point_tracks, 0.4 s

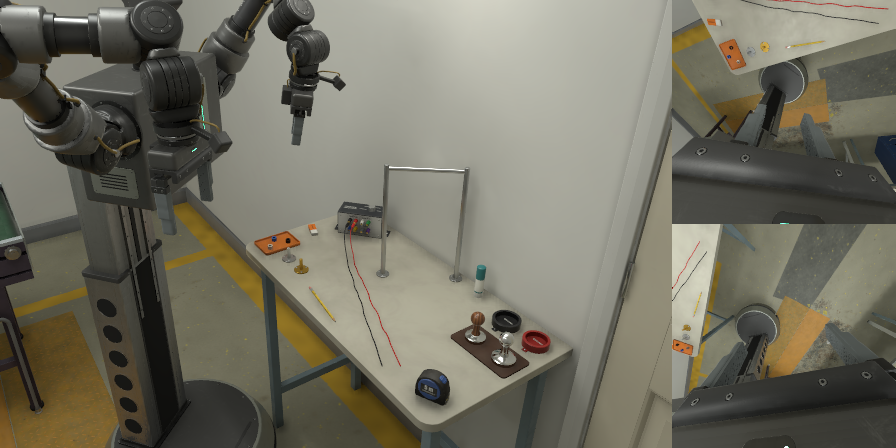R -239 -23 980, 1 87 48, -30 46 -83, 110. L -94 -213 1432, -16 82 54, 6 56 -83, 50. Base. Camera 1793, -1 -87 -48
0: (178.0, 139.0, 0.922)
1: (206.8, 191.7, 1.034)
2: (166.6, 227.4, 0.926)
10: (301.9, 85.5, 1.367)
11: (295.3, 139.9, 1.403)
12: (295.1, 127.2, 1.460)
base: (0.000, 0.000, 0.000)

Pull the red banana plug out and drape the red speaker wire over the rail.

0: (178.2, 138.5, 0.923)
1: (206.9, 191.3, 1.035)
2: (166.7, 226.9, 0.926)
10: (321.9, 109.0, 1.463)
11: (313.9, 158.8, 1.503)
12: (307.1, 144.8, 1.555)
